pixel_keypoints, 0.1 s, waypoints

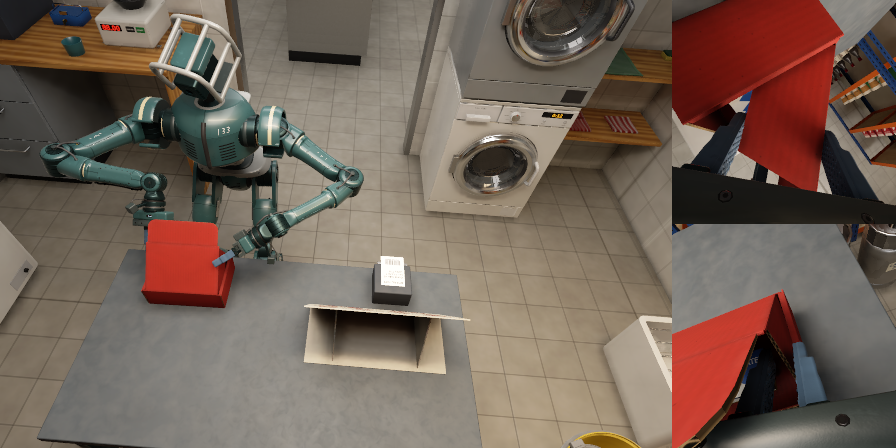R -572 79 1282, -7 99 10, -99 -8 13, 19. L -360 113 1278, -86 52 4, 1 9 -100, 68. Base. Camera 1194, 4 -64 -76

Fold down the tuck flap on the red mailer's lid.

R317474497326533496306529500 L417523500381557505388549498 B501501500
